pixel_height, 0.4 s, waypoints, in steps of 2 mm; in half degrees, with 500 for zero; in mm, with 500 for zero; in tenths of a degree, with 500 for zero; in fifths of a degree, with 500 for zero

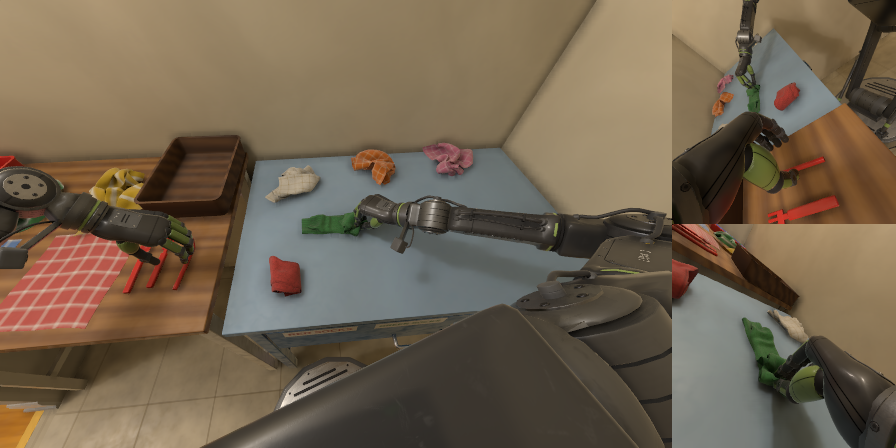R 69 530 411, -30 93 22, -73 -38 57, 0, tips 15 38 125, 22 51 126, 5 51 126, -13 47 122, -28 49 109. L -359 440 247, 0 100 -1, -99 0 -16, 44, tips 15 -17 124, 21 -76 126, 4 -76 125, -13 -77 122, -28 -79 109. Base. Head -22 52. Camera 1374, 0 79 61, 100 0 0

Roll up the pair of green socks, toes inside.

R358223421t506544474i496473486m500485492r500501500l500501500 L168258467500500500501t499500500i500500500m500500500r500500500 B500500500 E501500
